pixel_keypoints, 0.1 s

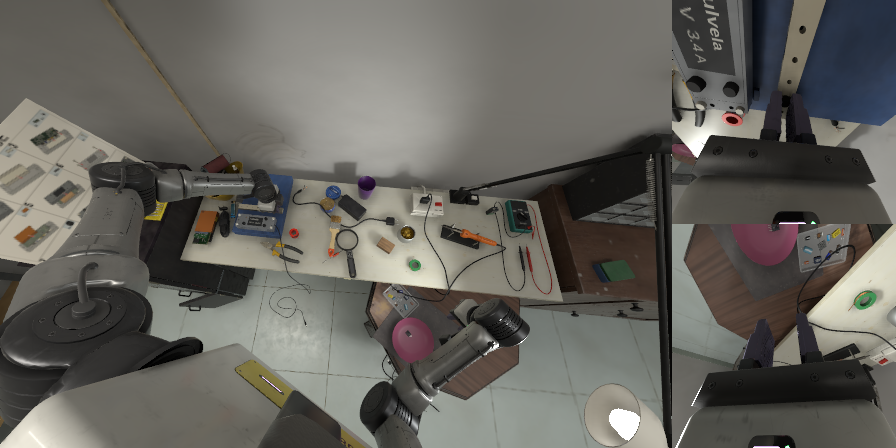R 353 275 642, 0 38 93, -61 -73 30, 30. L -244 -64 889, 0 37 93, 10 -92 37, 10. Base. Head 32 68. Camera 867, 0 -38 -93

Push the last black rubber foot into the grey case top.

R647643500 L428451493438470491437476496 B500500500 E499500
